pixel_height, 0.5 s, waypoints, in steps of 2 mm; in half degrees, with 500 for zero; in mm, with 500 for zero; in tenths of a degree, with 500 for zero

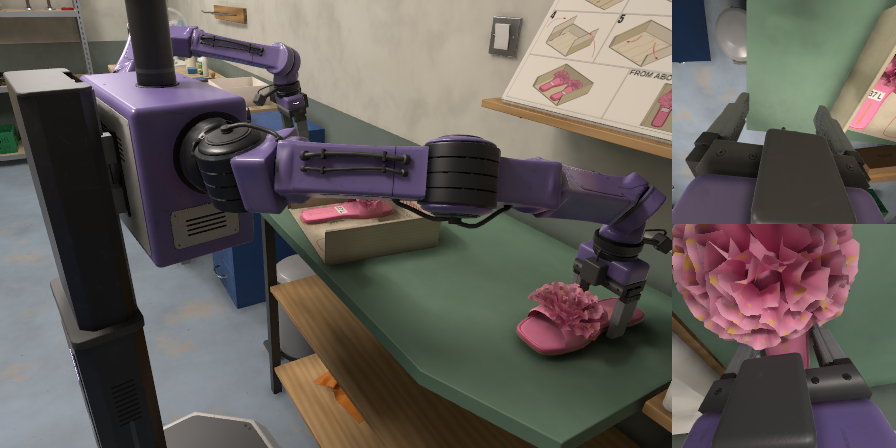R 450 491 669, 1 100 0, -38 0 93, 72. L -103 369 1305, 16 98 8, 44 0 -90, 94. Base. Camera 1335, 1 44 90, 100 -2 0

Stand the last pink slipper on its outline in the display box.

R518267447500597501492 L296137483500500500500 B500500500
